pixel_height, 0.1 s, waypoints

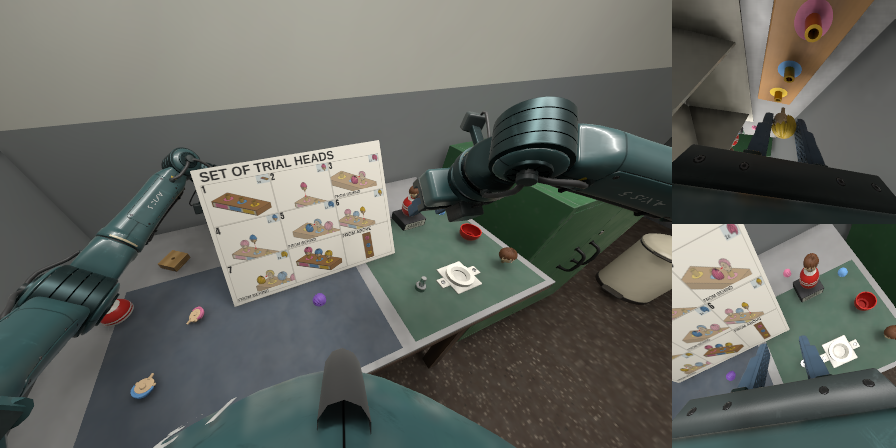R 169 252 332, -8 81 57, 99 0 14, 42. L -219 381 534, 59 73 35, -42 -9 90, 31. Base. Camera 473, 0 66 75, 100 0 0

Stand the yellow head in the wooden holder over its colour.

R426207221 L273204072500500500497 B500500500
